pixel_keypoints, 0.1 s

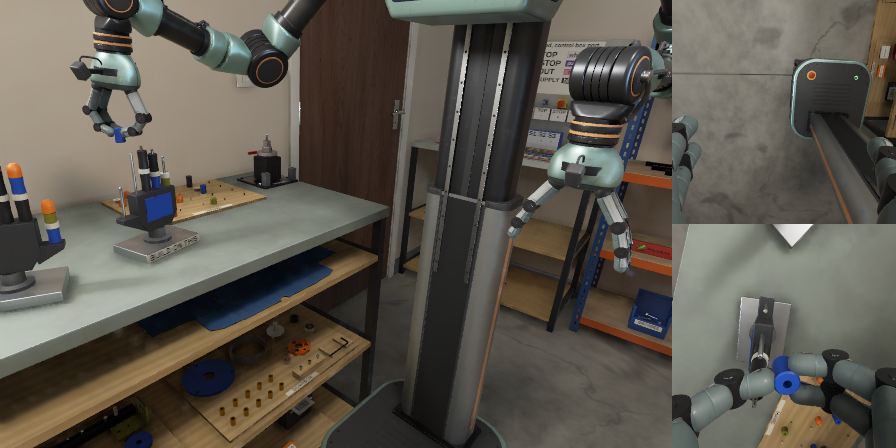R -406 -165 767, -13 92 38, -96 -22 20, 7, tips 0 -14 129, 12 11 131, -12 11 131. L 340 28 605, -4 93 36, -73 -27 62, 126, tips 0 75 145, 12 -74 147, -12 -74 147. Base. Camera 1226, 4 -93 -36

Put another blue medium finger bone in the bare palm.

R273267459283372462274369461t500506496i500494497m500494497 L747408500 B500500500
